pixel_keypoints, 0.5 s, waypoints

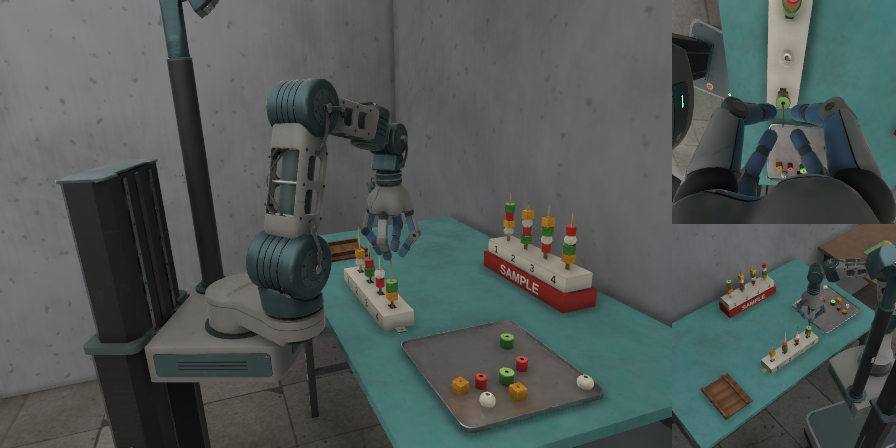R 131 60 1084, 7 95 30, 91 6 -41, 33, tips 0 -27 157, 26 0 157, 0 26 157, -27 0 157. Base. Camera 574, -6 -95 -29

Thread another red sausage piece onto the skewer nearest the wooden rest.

R583459437570535441597537437t500499500i502500501m500500500r500500500 B500500500
